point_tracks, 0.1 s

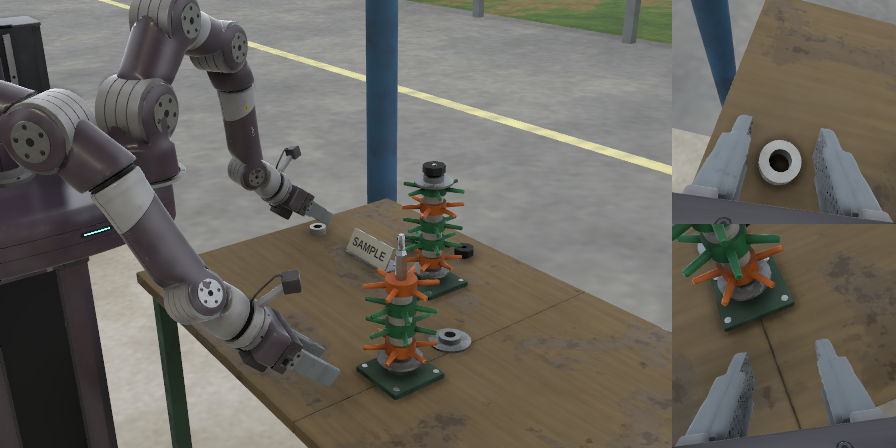R -23 200 1144, 71 48 52, 37 37 -85, 50. L -40 -23 1754, 61 37 70, 63 30 -71, 50. Base. Camera 731, -2 -91 -40
0: (255.6, 328.7, 1.081)
1: (310.8, 350.4, 1.173)
2: (328.2, 375.7, 1.114)
10: (280.7, 190.7, 1.670)
11: (326.7, 217.1, 1.729)
12: (307.0, 207.8, 1.779)
base: (0.000, 0.000, 0.000)

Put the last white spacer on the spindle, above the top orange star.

0: (255.7, 328.8, 1.081)
1: (311.0, 350.5, 1.173)
2: (328.4, 375.8, 1.114)
10: (280.8, 199.3, 1.675)
11: (326.6, 225.3, 1.734)
12: (307.0, 215.8, 1.783)
